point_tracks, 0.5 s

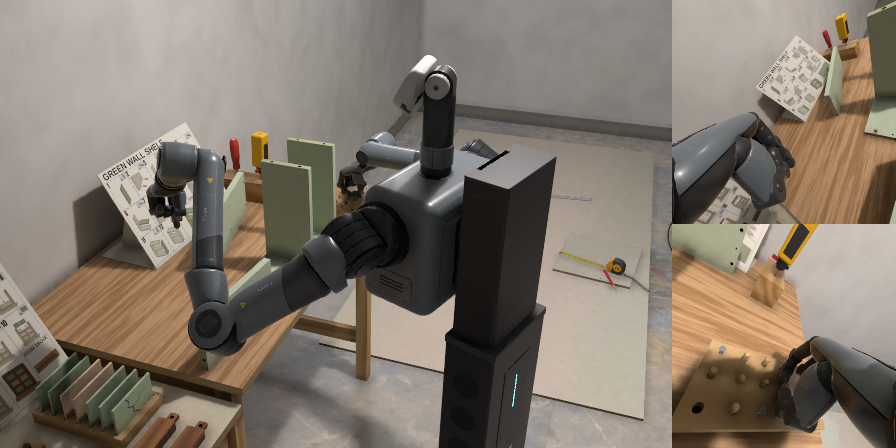R 50 -92 2348, 2 87 49, -74 -32 59, 0, tips 17 35 107, 24 53 109, 6 45 64, -14 43 57. L -363 -1 1646, 1 88 47, 57 39 -73, 0, tips 23 -43 81, 23 -47 124, 6 -44 75, -13 -40 67. Base. Camera 1092, -1 -88 -48
0: (350.5, 159.6, 2.289)
1: (353.2, 195.0, 2.342)
2: (348.5, 193.1, 2.354)
3: (0.017, 0.035, 0.107)
4: (0.024, 0.053, 0.109)
5: (0.006, 0.045, 0.064)
6: (-0.014, 0.043, 0.057)
10: (166.5, 173.7, 1.589)
11: (174.6, 224.4, 1.639)
12: (171.0, 221.0, 1.653)
13: (0.023, -0.043, 0.081)
14: (0.023, -0.047, 0.124)
15: (0.006, -0.044, 0.075)
16: (-0.013, -0.040, 0.067)
base: (0.000, 0.000, 0.000)

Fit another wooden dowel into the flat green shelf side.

0: (350.7, 151.8, 2.276)
1: (353.3, 187.5, 2.329)
2: (348.6, 185.7, 2.341)
3: (0.021, 0.049, 0.101)
4: (0.023, 0.038, 0.098)
10: (166.5, 173.7, 1.589)
11: (174.7, 224.4, 1.639)
12: (171.0, 220.9, 1.653)
13: (0.023, -0.044, 0.081)
14: (0.024, -0.047, 0.124)
16: (-0.013, -0.040, 0.066)
